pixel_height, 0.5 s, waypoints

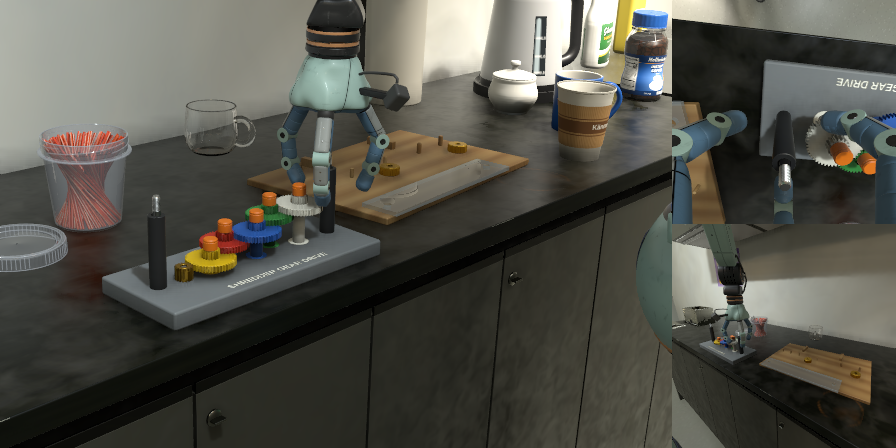R 2 367 1148, 0 100 0, -92 0 -38, 72, tips 0 -44 147, 38 22 146, -39 22 147. Base. Camera 447, 1 34 94, 100 -3 0

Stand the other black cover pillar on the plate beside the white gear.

R327173091500501500502t500499499i502501501m500500500 B500500500
